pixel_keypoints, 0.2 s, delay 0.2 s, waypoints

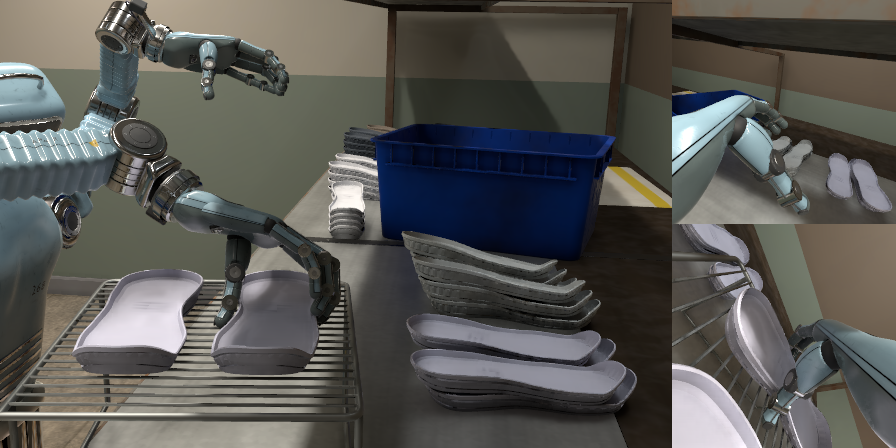R -72 100 922, 3 97 -24, 100 -2 2, 93, tips 16 33 129, 25 140 127, 6 145 127, -12 140 122, -28 139 106. L -152 -232 1368, 39 81 -44, -89 22 -39, 108, tips 16 -23 126, 25 -155 127, 7 -155 127, -11 -156 122, -28 -156 103. Camera 1459, 2 -97 -24

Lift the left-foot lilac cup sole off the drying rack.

R434479499396633500475629500t501511501i499492502m500494500r500497501l500500500 L386219500
